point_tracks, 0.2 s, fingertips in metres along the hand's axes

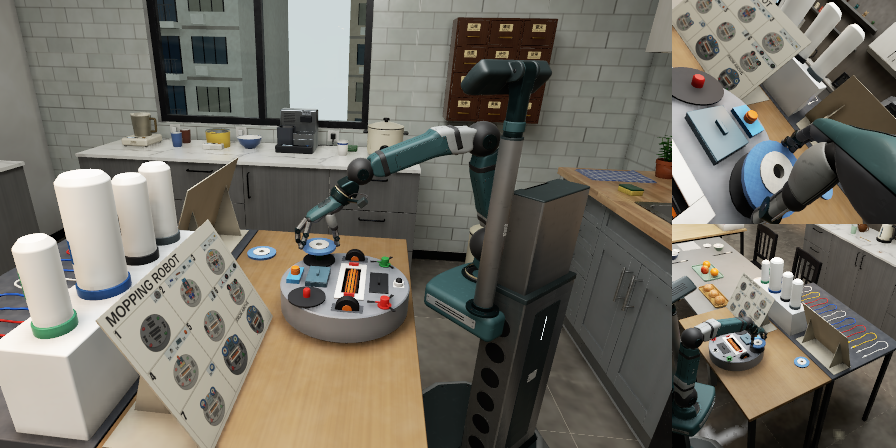R -48 55 1210, -3 93 37, -99 3 -15, 89, tips 15 -5 125, 24 99 126, 7 100 125. Base. Camera 1495, 2 -93 -37
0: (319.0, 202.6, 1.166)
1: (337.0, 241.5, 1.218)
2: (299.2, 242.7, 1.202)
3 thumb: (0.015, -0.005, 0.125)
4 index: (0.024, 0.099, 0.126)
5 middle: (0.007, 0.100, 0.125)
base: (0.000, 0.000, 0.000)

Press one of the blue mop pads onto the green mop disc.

0: (319.0, 204.6, 1.164)
1: (334.6, 243.4, 1.216)
2: (301.9, 244.6, 1.202)
3 thumb: (0.016, 0.020, 0.127)
4 index: (0.024, 0.091, 0.129)
5 middle: (0.007, 0.088, 0.125)
